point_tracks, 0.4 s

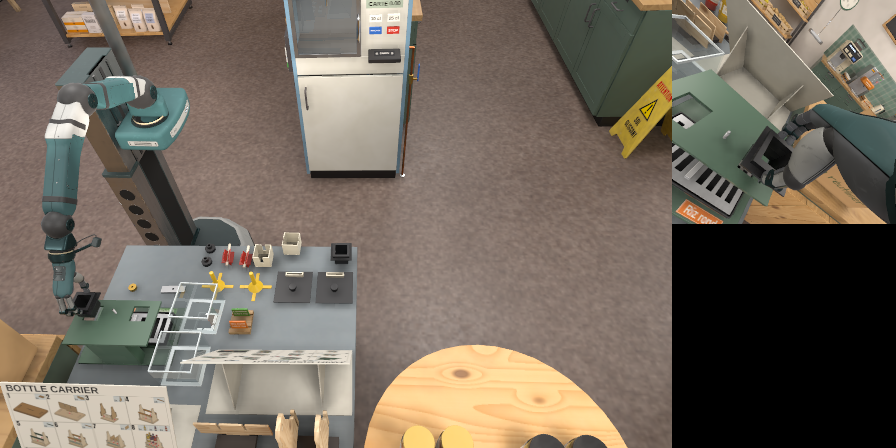R -737 222 1284, 3 65 76, -6 76 -65, 52, tips 15 12 125, 24 79 125, 7 80 125. Base. Camera 2067, -5 -64 -76
0: (59.0, 276.6, 1.193)
1: (85.2, 289.0, 1.308)
2: (74.4, 310.8, 1.261)
3: (0.015, 0.012, 0.125)
4: (0.024, 0.079, 0.125)
5: (0.007, 0.080, 0.125)
base: (0.000, 0.000, 0.000)

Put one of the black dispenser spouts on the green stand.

0: (59.9, 277.5, 1.192)
1: (85.0, 292.0, 1.301)
2: (76.4, 309.4, 1.264)
3: (0.017, 0.037, 0.121)
4: (0.023, 0.067, 0.123)
5: (0.006, 0.068, 0.122)
base: (0.000, 0.000, -0.001)
